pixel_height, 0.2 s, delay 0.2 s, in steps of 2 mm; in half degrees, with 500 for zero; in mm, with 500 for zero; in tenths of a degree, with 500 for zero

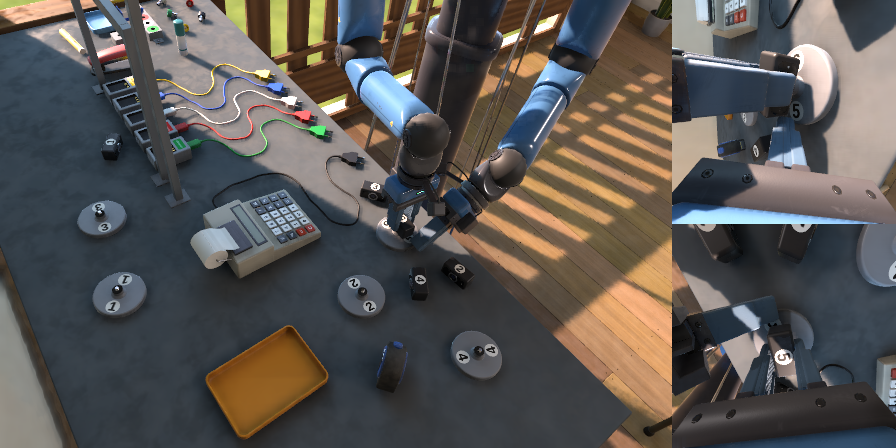R 200 759 632, 0 100 0, -86 0 -51, 28. L 238 782 594, -69 59 -42, 50 81 31, 0. Base. Camera 1678, 7 78 63, 100 -9 0

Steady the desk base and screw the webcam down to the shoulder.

R400219459500501500526 L417245443501500497501 B500500500
